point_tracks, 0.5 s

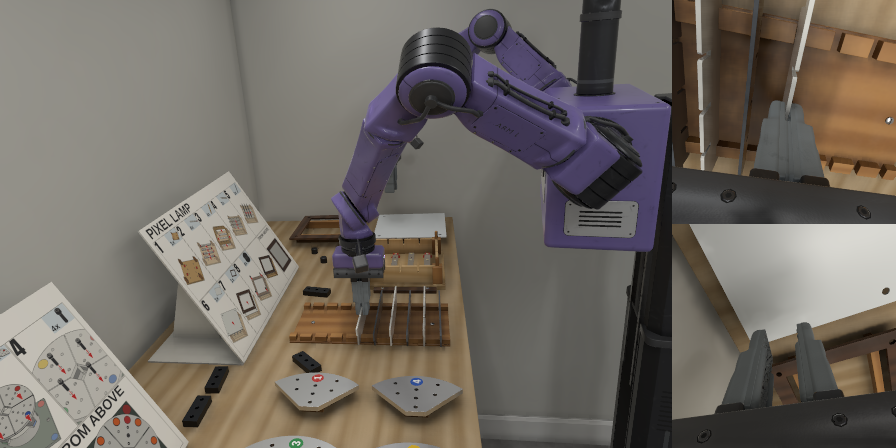R 161 -108 1489, 8 94 33, -33 34 -88, 23. L 53 164 1006, 8 94 33, -98 2 19, 2. Base. Camera 531, -8 -94 -33
0: (387.9, 145.6, 1.449)
1: (391.5, 184.2, 1.508)
2: (388.1, 188.1, 1.470)
10: (357.3, 249.8, 0.967)
11: (356.0, 305.6, 1.008)
12: (367.1, 305.7, 1.004)
base: (0.000, 0.000, 0.000)

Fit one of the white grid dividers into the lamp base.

0: (388.0, 145.6, 1.449)
1: (391.6, 184.1, 1.507)
2: (388.1, 188.1, 1.469)
10: (356.2, 234.2, 0.956)
11: (355.3, 291.2, 0.998)
12: (365.6, 291.3, 0.994)
